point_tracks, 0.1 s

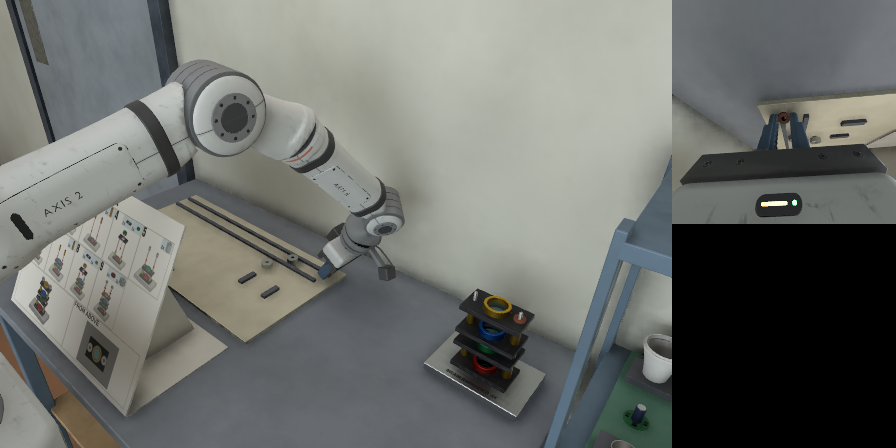R -16 95 1037, -42 52 74, -67 37 -64, 16. Base. Camera 629, 0 -86 -51
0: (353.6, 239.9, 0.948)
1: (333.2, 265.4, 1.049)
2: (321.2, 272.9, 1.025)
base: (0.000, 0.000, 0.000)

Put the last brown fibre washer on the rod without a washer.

0: (354.5, 238.1, 0.944)
1: (331.4, 265.7, 1.039)
2: (324.8, 269.9, 1.026)
